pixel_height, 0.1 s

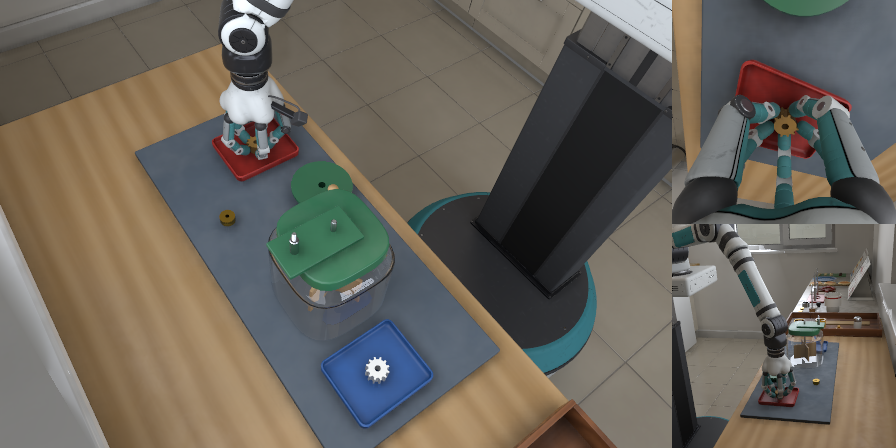R -106 731 661, 0 100 0, -100 0 -6, 29, tips 0 -22 146, 22 -7 146, 14 19 145, -12 18 146, -20 -6 146. Base. Camera 766, 5 83 55, 100 -6 0

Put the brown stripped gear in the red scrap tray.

R255139040500500500514t500492500i508497500m504506501r495507500l492497500 B500500500
